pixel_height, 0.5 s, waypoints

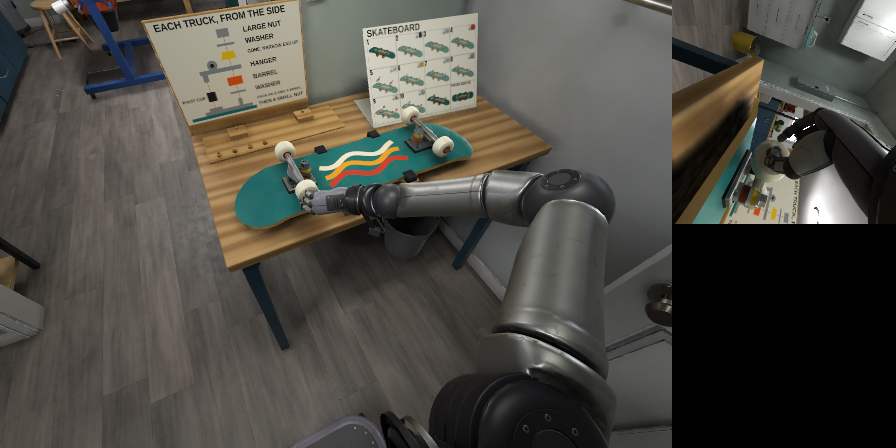R -60 530 488, -49 49 73, -87 -19 -46, 13, tips 12 21 104, 13 58 105, 5 36 55, -9 35 50. Base. Head -25 52. Camera 635, 0 79 62, 100 0 0

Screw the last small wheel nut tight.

R310199103563500378501t500500500i500501500m500500506r501499505 B500500500
